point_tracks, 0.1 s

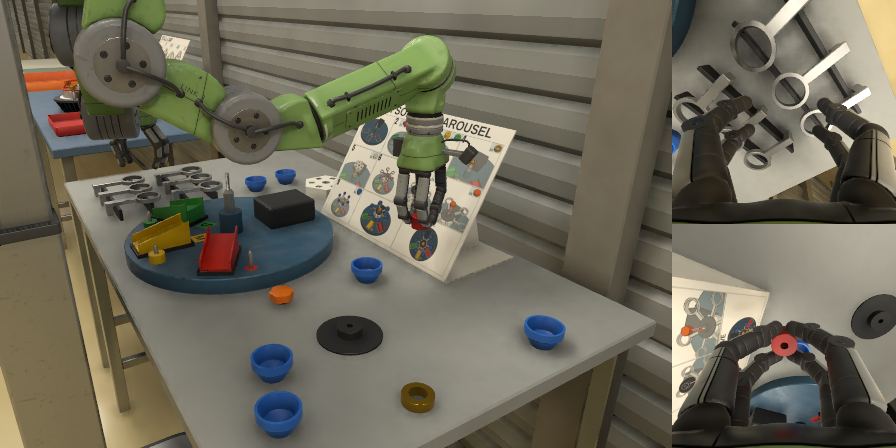R 146 -12 947, 2 92 39, -54 33 -77, 2, tips 19 -9 145, 18 10 145, -18 10 145, -18 -9 145. L -493 -160 1389, 0 92 38, -99 -6 15, 72, tips 18 44 146, 18 -44 147, -18 -44 146, -18 44 147. Base. Camera 489, 0 -92 -39
0: (422.5, 148.7, 0.901)
1: (422.0, 214.1, 0.956)
2: (416.5, 218.3, 0.939)
3: (0.019, -0.009, 0.145)
4: (0.018, 0.010, 0.145)
5: (-0.018, 0.010, 0.145)
6: (-0.018, -0.009, 0.145)
10: (134.4, 112.7, 1.343)
11: (124.3, 159.2, 1.396)
12: (158.0, 160.8, 1.382)
13: (0.018, 0.044, 0.146)
14: (0.018, -0.044, 0.147)
15: (-0.018, -0.044, 0.146)
16: (-0.018, 0.044, 0.147)
base: (0.000, 0.000, 0.000)

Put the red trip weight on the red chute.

0: (382.9, 151.3, 0.914)
1: (383.2, 215.8, 0.969)
2: (379.1, 219.8, 0.953)
3: (0.018, -0.005, 0.144)
4: (0.019, 0.006, 0.144)
5: (-0.018, 0.004, 0.143)
6: (-0.018, -0.004, 0.143)
10: (134.2, 112.7, 1.343)
11: (124.1, 159.2, 1.396)
12: (157.9, 160.8, 1.382)
13: (0.018, 0.045, 0.146)
14: (0.018, -0.043, 0.147)
15: (-0.018, -0.045, 0.146)
16: (-0.018, 0.045, 0.147)
